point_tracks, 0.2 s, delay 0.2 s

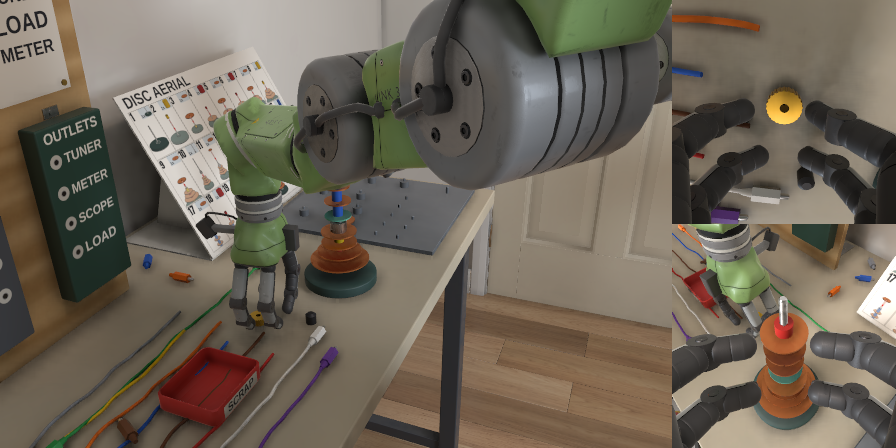R 28 -92 933, -74 67 -4, -40 -39 83, 31, tips 18 -24 130, 18 24 130, -18 24 130, -18 -24 130. L -91 120 894, 4 90 44, 30 -43 85, 33, tips 18 21 145, 18 -28 145, -18 -19 144, -18 18 144. Base. Camera 520, -4 -90 -44
0: (415.5, 103.4, 0.938)
1: (362.2, 164.5, 0.912)
2: (347.0, 153.5, 0.955)
3: (0.018, -0.024, 0.130)
4: (0.018, 0.024, 0.130)
5: (-0.018, 0.024, 0.130)
6: (-0.018, -0.024, 0.130)
10: (261.0, 232.7, 0.841)
11: (276.2, 300.1, 0.916)
12: (261.4, 321.1, 0.871)
13: (0.018, 0.021, 0.145)
14: (0.018, -0.028, 0.145)
15: (-0.018, -0.019, 0.144)
16: (-0.018, 0.018, 0.144)
base: (0.000, 0.000, 0.000)

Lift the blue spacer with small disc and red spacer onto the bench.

0: (415.8, 103.3, 0.938)
1: (362.4, 164.4, 0.912)
2: (347.2, 153.4, 0.954)
4: (0.018, 0.023, 0.130)
5: (-0.018, 0.023, 0.130)
6: (-0.018, -0.023, 0.130)
10: (254.1, 186.5, 0.824)
11: (273.0, 258.8, 0.899)
12: (251.3, 278.5, 0.853)
13: (0.018, 0.026, 0.147)
14: (0.018, -0.027, 0.147)
15: (-0.018, -0.027, 0.147)
16: (-0.018, 0.026, 0.147)
